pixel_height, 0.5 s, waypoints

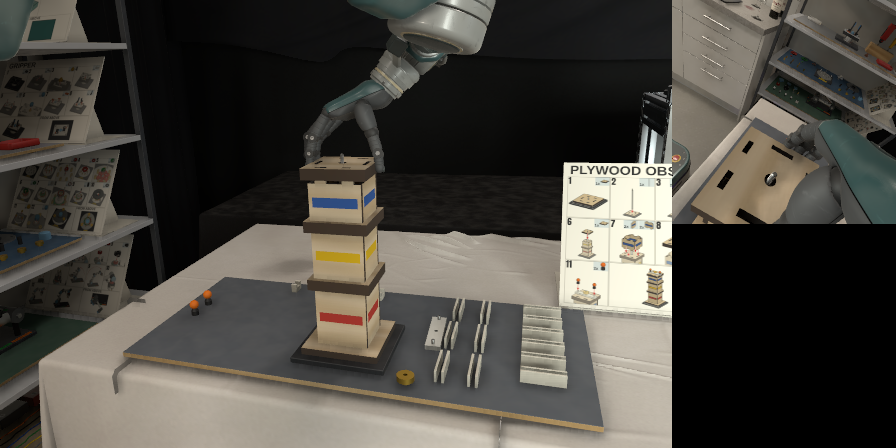R 0 162 873, -14 97 -20, -96 -9 27, 96, tips 23 -17 121, 21 97 125, 3 96 124, -14 95 122, -28 111 97. Base. Camera 498, -1 29 96, 100 5 0

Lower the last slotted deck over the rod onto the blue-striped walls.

R340168328500500500496t500499500i500499500m500499500r500499500l500500500
